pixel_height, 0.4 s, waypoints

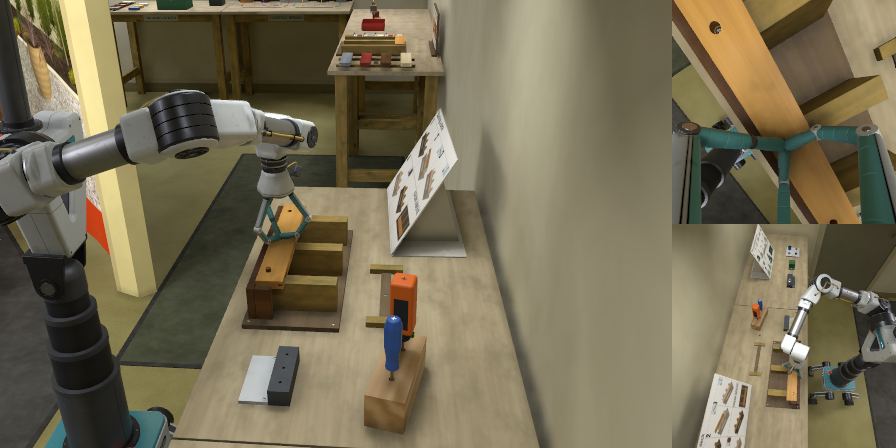R -145 740 1337, 1 100 0, 43 0 -90, 0, tips 0 -5 162, 5 3 163, -5 3 163. Base. Camera 815, -1 45 89, 100 2 0

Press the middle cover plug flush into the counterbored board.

R280236103499500501500t500506498i491494497m509495497 B500500500
